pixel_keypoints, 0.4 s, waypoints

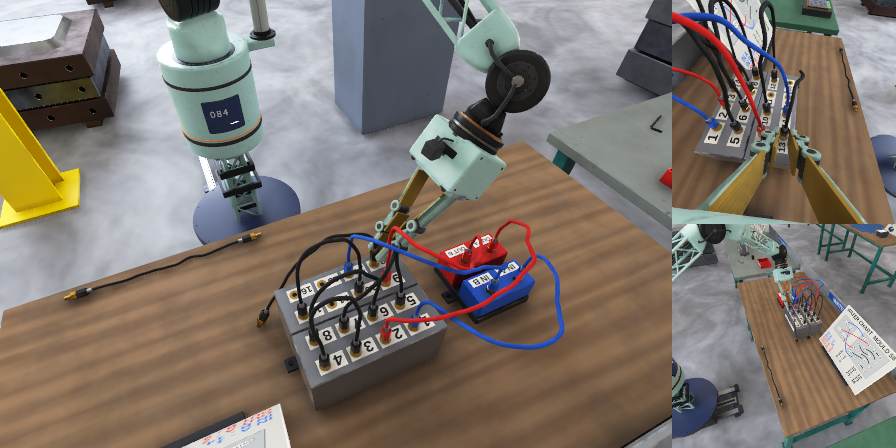R 91 41 729, -52 74 44, -41 -66 63, 16. Base. Camera 721, -3 -68 -73

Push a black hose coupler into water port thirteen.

R585467517550545523544534509 B500500500
